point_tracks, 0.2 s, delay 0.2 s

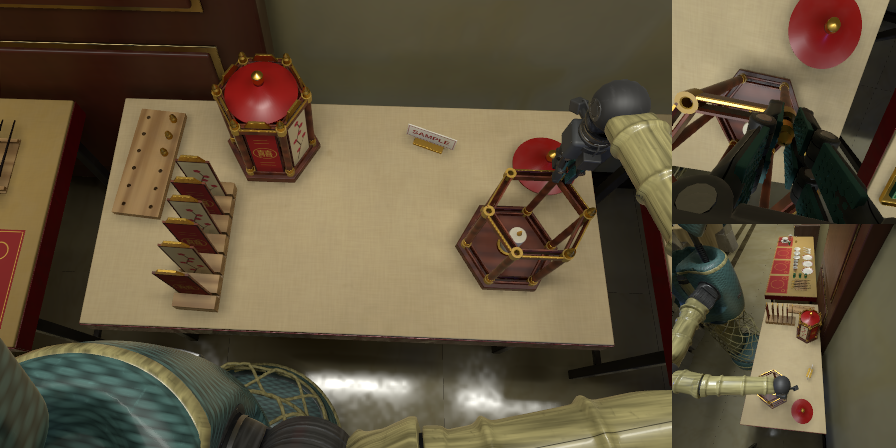R 461 -112 1074, 2 33 94, 99 11 -6, 13. Base. Camera 1252, -1 -34 -94
0: (588.9, 139.0, 0.961)
1: (555.0, 166.7, 1.075)
2: (571.6, 168.5, 1.073)
base: (0.000, 0.000, 0.000)

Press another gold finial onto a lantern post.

0: (588.2, 140.2, 0.969)
1: (557.8, 167.9, 1.083)
2: (567.9, 169.0, 1.082)
